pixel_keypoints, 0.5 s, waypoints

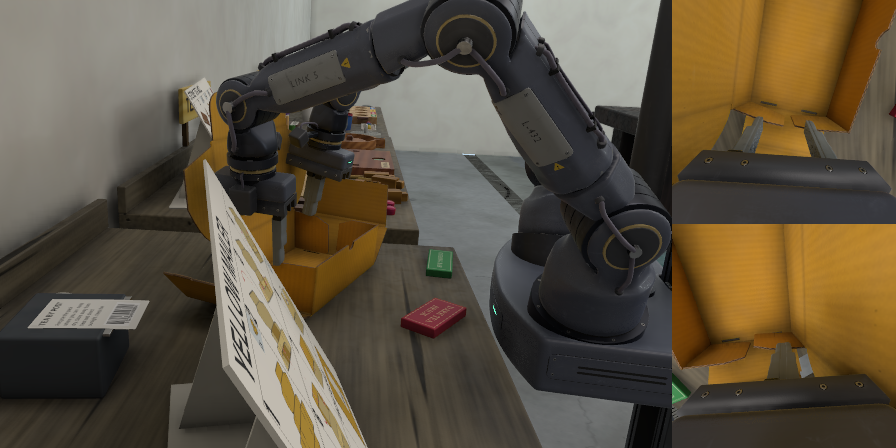R -48 -30 1137, -21 91 35, -88 -33 34, 0. L -117 41 902, -2 91 41, 95 14 -28, 59. Base. Camera 394, 5 -96 -29

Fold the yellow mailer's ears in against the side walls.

R485383501477478501468473501 L422429511451551504401536513 B500500500
